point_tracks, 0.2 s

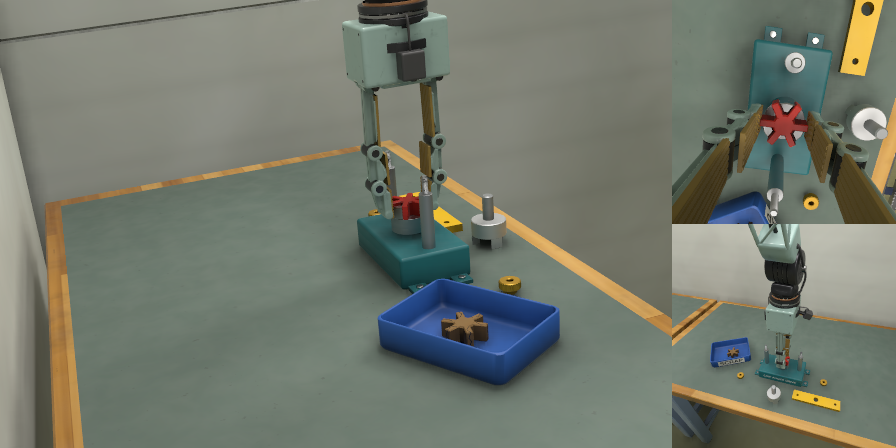R 98 -41 1254, 10 93 35, 95 -20 25, 52. Camera 510, -10 -93 -35
0: (399.4, 108.4, 1.212)
1: (381.4, 198.4, 1.245)
2: (430.2, 188.6, 1.263)

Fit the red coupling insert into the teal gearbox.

0: (399.5, 108.5, 1.212)
1: (376.1, 199.5, 1.243)
2: (435.2, 187.6, 1.265)
